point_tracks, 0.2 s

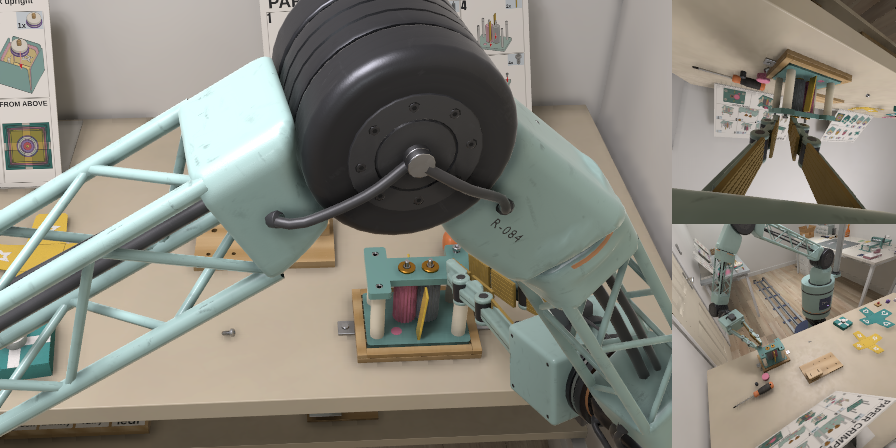R 163 61 1096, -41 -37 83, -90 27 -33, 19. Base. Camera 869, 0 -77 -63
0: (529.7, 319.3, 0.996)
1: (484.6, 269.2, 1.103)
2: (456.4, 278.7, 1.090)
base: (0.000, 0.000, 0.000)

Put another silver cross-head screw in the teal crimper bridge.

0: (532.8, 299.5, 0.984)
1: (481.5, 254.5, 1.090)
2: (454.1, 265.1, 1.076)
